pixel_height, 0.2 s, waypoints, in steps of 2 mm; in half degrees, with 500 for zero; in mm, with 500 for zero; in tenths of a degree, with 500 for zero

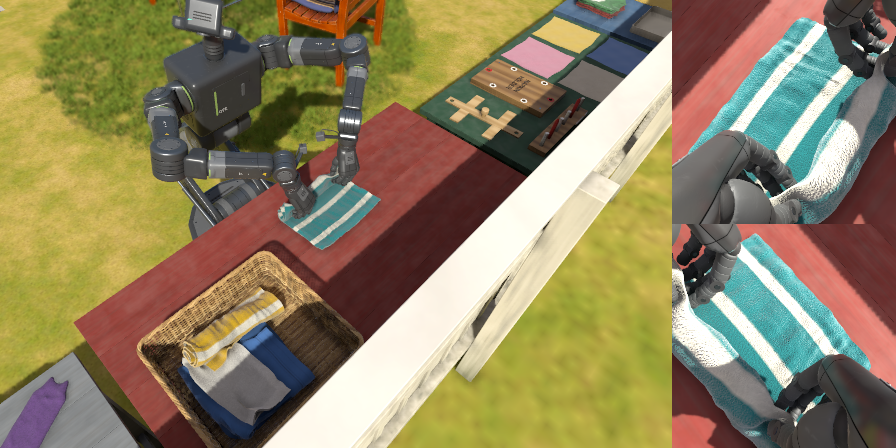R -109 1110 945, -36 87 34, 82 47 -31, 4, tips 18 43 123, 21 63 126, 4 61 125, -12 54 120, -28 59 109. L 13 1110 1075, -36 87 35, -35 -47 81, 6, tips 17 -39 123, 23 -60 126, 5 -60 124, -13 -56 121, -27 -57 110. Base. Camera 1951, 1 79 61, 100 -2 0

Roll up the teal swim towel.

R299207417511501510496t502530483i499480492m500491497r501500499l500500500 L335178416511500511494t502469483i497522491m500508497r500501499l500501500
